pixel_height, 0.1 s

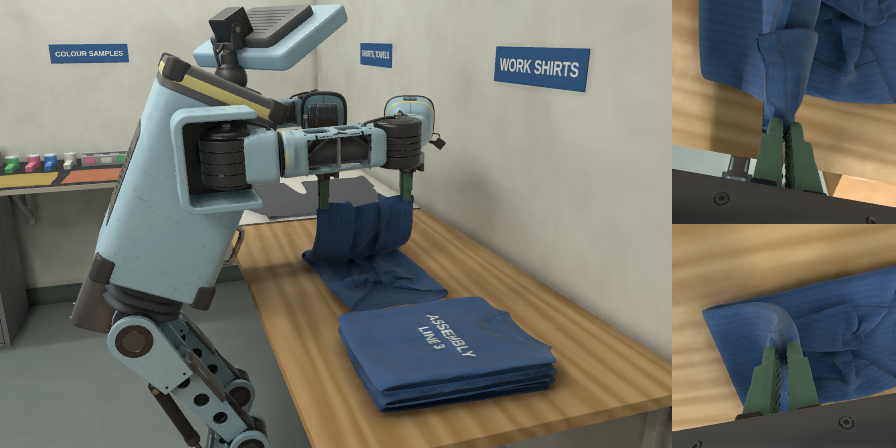R 177 391 1464, 0 100 1, 30 1 -95, 8. L -34 392 1397, -1 100 -1, 29 0 -96, 5. Base. Camera 588, 0 30 95, 100 1 0

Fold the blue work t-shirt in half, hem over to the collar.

R407202181500500500499 L324210180500500500502 B500500500
